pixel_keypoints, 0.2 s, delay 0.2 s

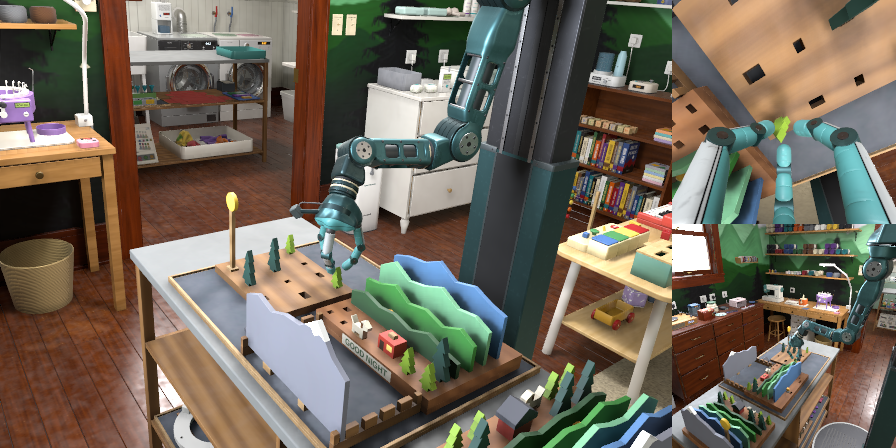R -1 86 1253, -7 92 39, 40 -33 85, 27, tips 0 -22 152, 19 11 152, -19 11 153. Base. Camera 645, 6 -92 -39

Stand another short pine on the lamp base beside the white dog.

R502489504494569506502559502i500500500m500500500 B500500500
